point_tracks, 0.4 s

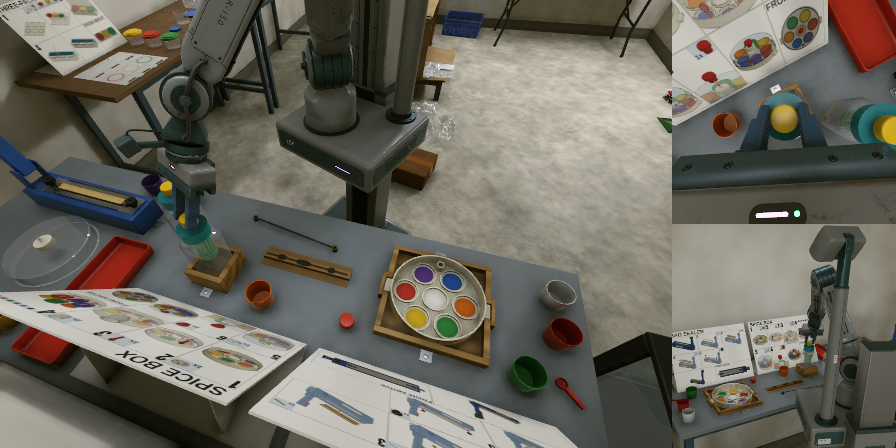R -285 -12 577, -26 84 48, -75 -49 45, 30. Base. Camera 626, -4 -63 -77
0: (185.7, 156.8, 0.519)
1: (191.4, 223.0, 0.566)
2: (177.5, 210.4, 0.588)
base: (0.000, 0.000, 0.000)

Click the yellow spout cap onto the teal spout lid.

0: (188.0, 161.6, 0.528)
1: (189.6, 222.6, 0.581)
2: (183.8, 217.3, 0.591)
